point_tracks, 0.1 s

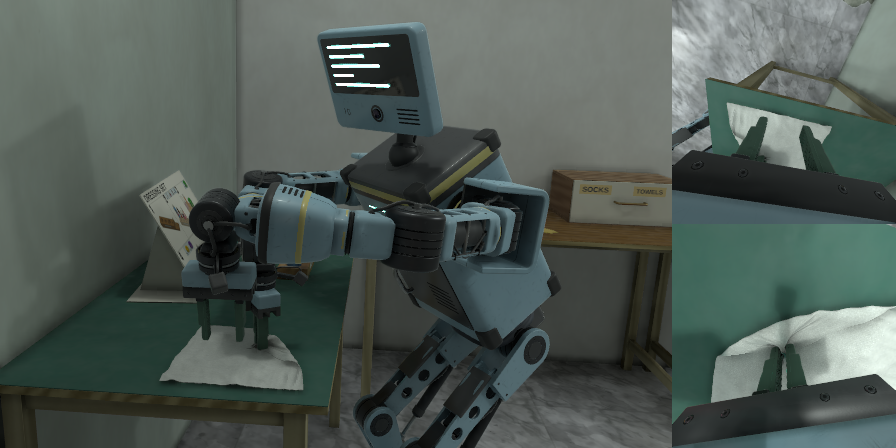R -155 243 1263, -1 97 23, 43 21 -88, 8. L -188 180 1021, -1 93 36, -100 -4 5, 46. Base. Camera 1316, 3 -97 -22
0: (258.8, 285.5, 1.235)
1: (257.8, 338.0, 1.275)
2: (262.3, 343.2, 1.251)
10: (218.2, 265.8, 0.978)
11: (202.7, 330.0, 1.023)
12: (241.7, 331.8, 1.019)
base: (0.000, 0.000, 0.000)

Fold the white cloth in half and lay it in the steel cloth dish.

0: (261.4, 281.9, 1.236)
1: (259.9, 334.8, 1.275)
2: (263.8, 339.4, 1.253)
10: (218.1, 265.9, 0.978)
11: (202.6, 330.2, 1.023)
12: (241.6, 331.9, 1.019)
